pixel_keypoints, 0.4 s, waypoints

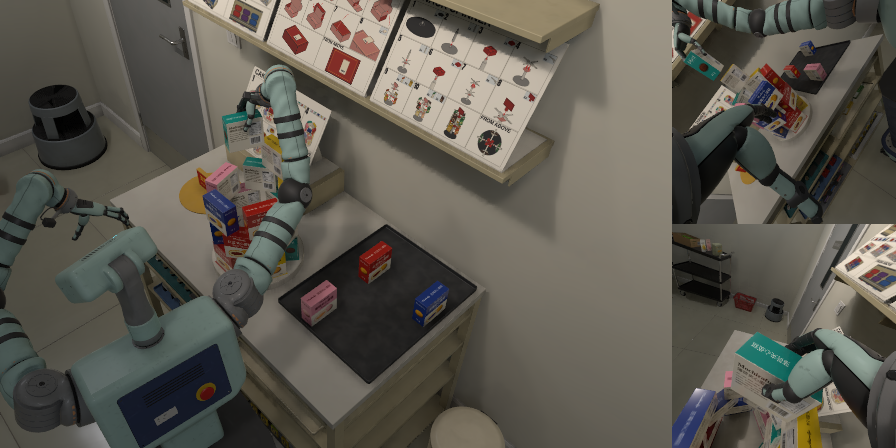R -259 -282 1595, -38 77 50, -41 -63 66, 40, tips 13 13 105, 18 66 105, 3 66 105. L -614 21 1501, 2 74 67, -90 31 -31, 81, tips 13 27 93, 18 -105 94, 4 -105 95. Base. Camera 1417, 1 -72 -69

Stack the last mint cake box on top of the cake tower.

R420290501409353504405341498t501516498i500490499m500494499 L253457501248519501286501501t500500500i500500500m500499500 B575493500
